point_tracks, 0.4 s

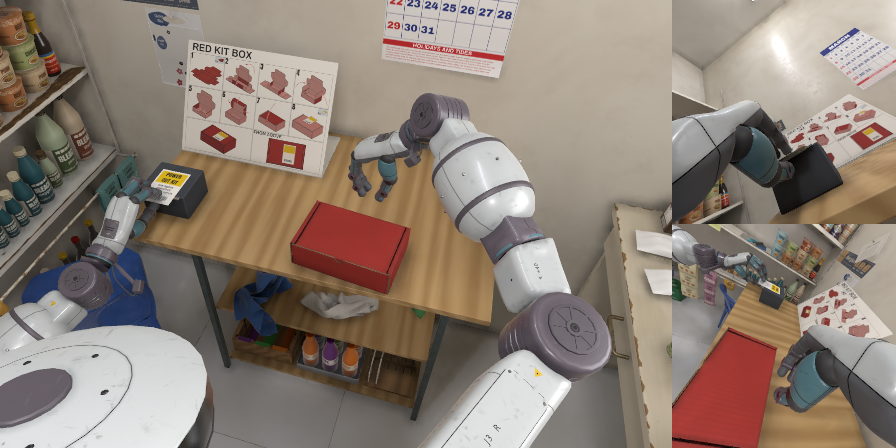R 79 -74 1112, -2 71 71, -84 -39 38, 19, tips 21 38 153, 30 77 155, 6 77 154. L -436 -59 1186, 25 -41 88, -12 89 45, 14, tips 22 -40 153, 30 -73 155, 6 -76 154. Base. Camera 1720, 2 -69 -72
0: (374.5, 145.8, 1.027)
1: (378.3, 193.0, 1.104)
2: (363.2, 186.6, 1.119)
3: (0.021, 0.038, 0.153)
4: (0.030, 0.077, 0.155)
5: (0.006, 0.077, 0.154)
10: (120.1, 218.6, 1.081)
11: (152.0, 204.9, 1.194)
12: (151.3, 191.8, 1.179)
13: (0.022, -0.040, 0.153)
14: (0.030, -0.073, 0.155)
15: (0.006, -0.076, 0.154)
base: (0.000, 0.000, 0.000)

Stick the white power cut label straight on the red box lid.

0: (374.5, 145.9, 1.027)
1: (378.4, 193.1, 1.104)
2: (363.1, 186.6, 1.119)
10: (120.1, 218.7, 1.081)
11: (151.8, 202.7, 1.191)
12: (151.4, 194.1, 1.181)
13: (0.022, -0.046, 0.153)
14: (0.030, -0.069, 0.154)
15: (0.006, -0.069, 0.154)
